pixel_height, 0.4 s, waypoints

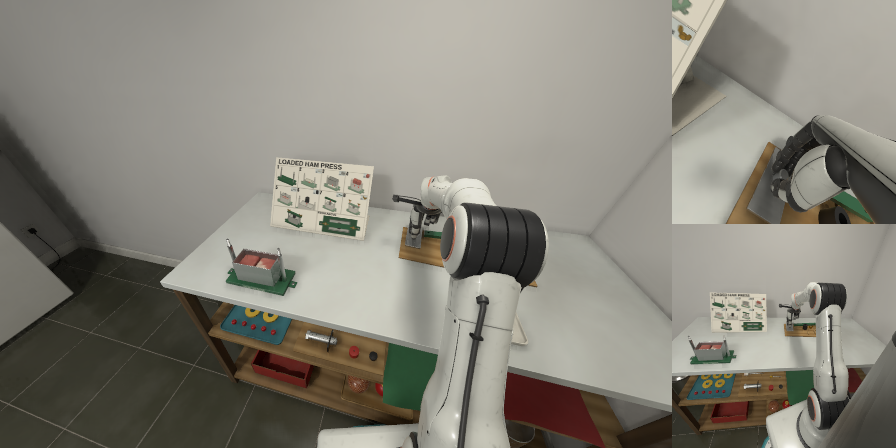R 318 584 749, -1 100 0, 32 0 95, 9, tips 21 48 177, 33 76 177, 9 81 178, -14 58 85, -30 58 77. Base. Camera 625, 0 59 81, 100 0 0

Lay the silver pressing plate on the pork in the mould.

R414229049500501499491t502515496i499495499m500492496r499502495l500501496 B500500500
